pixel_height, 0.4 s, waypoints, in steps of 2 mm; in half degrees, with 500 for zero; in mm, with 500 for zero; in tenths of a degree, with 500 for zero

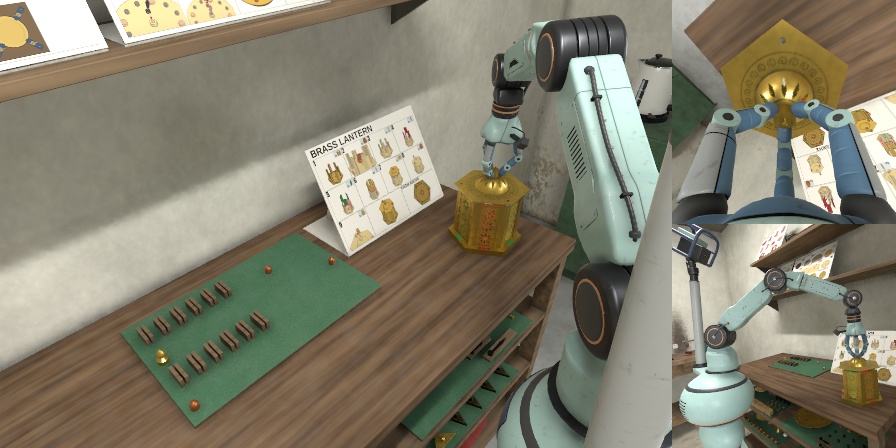R 374 578 1040, 0 100 2, -96 0 27, 19, tips 0 -17 146, 15 9 146, -16 10 146. Base. Camera 1587, -3 57 82, 100 5 0

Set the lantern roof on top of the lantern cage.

R493171502500500500485t500521487i473486481m529484480 B500500500
